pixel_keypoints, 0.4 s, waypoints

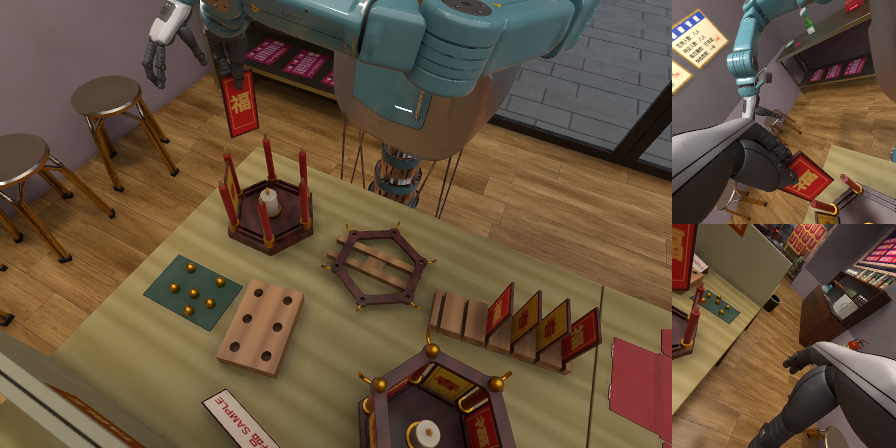R -346 -342 827, -3 60 80, -66 59 -47, 96, tips 15 -12 123, 24 105 124, 6 106 125. L -179 -260 662, -2 60 80, 55 67 -50, 2, tips 15 -38 125, 24 -55 126, 6 -54 126. Base. Camera 1500, 3 -60 -80

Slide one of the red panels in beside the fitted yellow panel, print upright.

R327187499i500500500m500500500 L396287667410368648407361643t500495498i500502499m500503499 B500500500
